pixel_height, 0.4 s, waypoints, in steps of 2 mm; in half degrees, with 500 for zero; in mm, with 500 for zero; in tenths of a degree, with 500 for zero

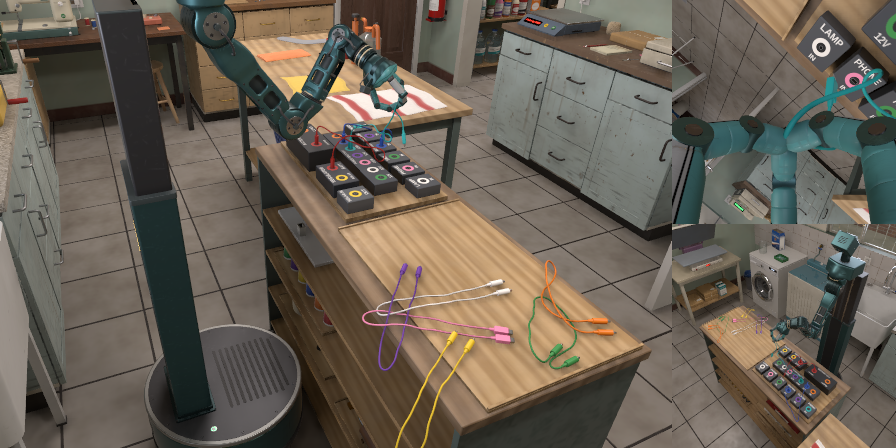R 187 546 1444, 59 81 -2, -41 32 86, 0, tips 0 -5 135, 7 4 136, -8 5 137. Base. Camera 1717, 1 54 84, 100 -1 0

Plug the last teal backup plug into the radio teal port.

R401116575508510492502t500511491i483490486m517490484 B500500500
